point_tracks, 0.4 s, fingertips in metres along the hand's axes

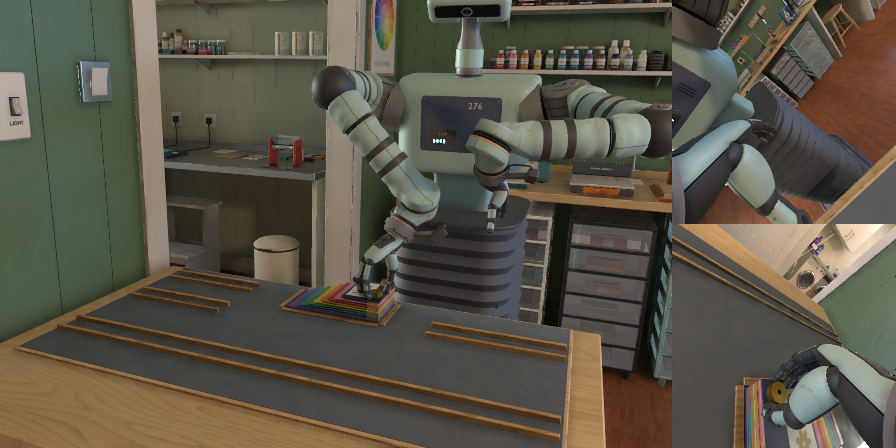R 82 133 1186, -2 97 25, -90 9 -43, 29, tips 13 18 104, 20 60 105, 5 60 105. L 317 2 1189, -5 96 28, -38 24 -89, 81, tips 13 25 94, 18 -104 95, 3 -104 96. Base. Camera 1267, 2 -97 -24
0: (378.6, 231.5, 1.157)
1: (386.7, 288.1, 1.197)
2: (365.5, 291.5, 1.176)
3 thumb: (0.013, 0.018, 0.104)
4 index: (0.020, 0.060, 0.105)
5 middle: (0.005, 0.060, 0.105)
10: (501.4, 164.5, 1.155)
11: (490.1, 230.3, 1.144)
12: (497.4, 217.9, 1.234)
13 thumb: (0.013, 0.025, 0.094)
14 index: (0.018, -0.104, 0.095)
15 middle: (0.003, -0.104, 0.096)
base: (0.000, 0.000, 0.000)

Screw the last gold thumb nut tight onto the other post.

0: (378.2, 231.3, 1.157)
1: (384.1, 288.5, 1.193)
2: (367.6, 290.6, 1.180)
3 thumb: (0.013, 0.025, 0.104)
4 index: (0.020, 0.052, 0.105)
5 middle: (0.005, 0.054, 0.105)
10: (501.4, 164.4, 1.155)
11: (490.1, 230.2, 1.144)
12: (497.4, 217.9, 1.234)
